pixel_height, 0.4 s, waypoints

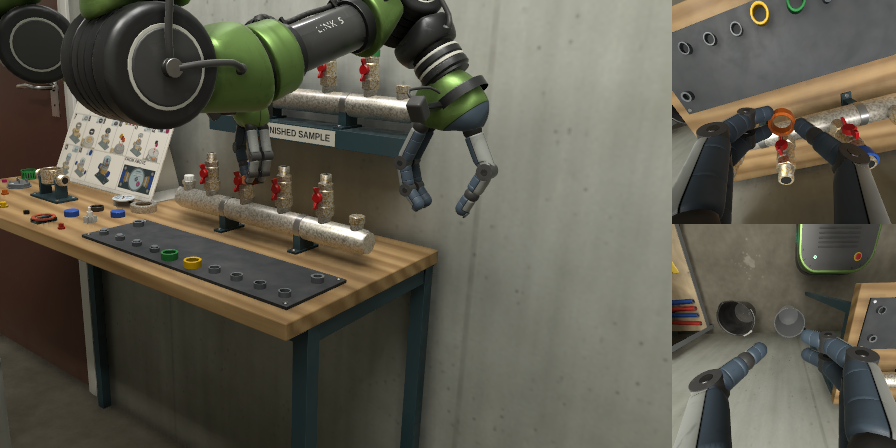R 135 180 751, -1 100 0, -84 0 54, 37, tips 0 -28 146, 12 27 147, -12 27 147. L -148 234 1131, 0 100 0, -52 0 85, 22, tips 0 19 145, 12 -20 146, -12 -20 146. Base. Camera 375, 1 28 96, 100 -3 0

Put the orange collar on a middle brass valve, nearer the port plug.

R441199195t500500500i500500500m500500500 L281140195500500500486t500492498i500507498m500507498 B500500500
